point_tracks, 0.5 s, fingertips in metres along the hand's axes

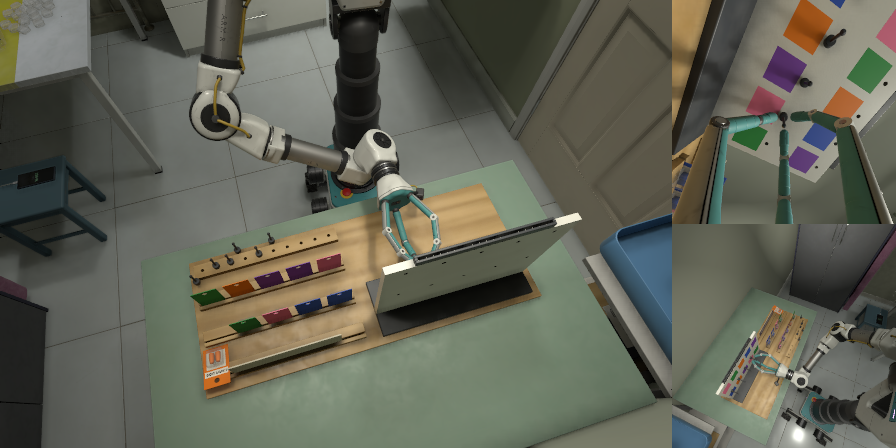R 172 77 798, 28 85 -44, -4 -45 -89, 24, tips 0 -18 199, 16 9 199, -16 9 200. Base. Camera 889, -4 -44 -90
0: (399.8, 211.0, 0.851)
1: (419.5, 265.3, 0.817)
2: (422.9, 257.3, 0.778)
3 thumb: (0.000, -0.018, 0.199)
4 index: (0.016, 0.009, 0.199)
5 middle: (-0.016, 0.009, 0.200)
base: (0.000, 0.000, 0.000)

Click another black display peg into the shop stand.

0: (380.6, 189.1, 0.845)
1: (395.2, 245.1, 0.840)
2: (397.9, 241.6, 0.798)
5 middle: (-0.016, 0.010, 0.200)
